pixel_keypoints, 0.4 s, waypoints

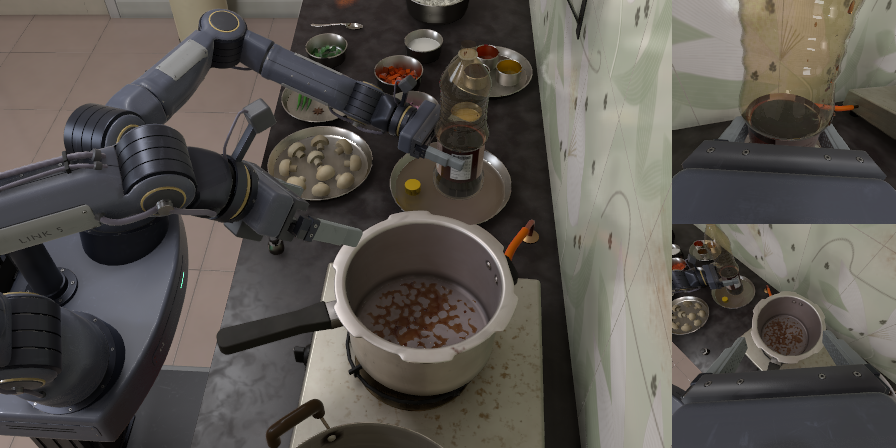R -19 -12 847, 69 17 70, 59 44 -68, 110. L 250 -144 1363, 86 43 -27, -50 68 -54, 84. Camera 1062, -7 -66 -75

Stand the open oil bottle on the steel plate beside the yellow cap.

R404452500 L574349500615418495642356505
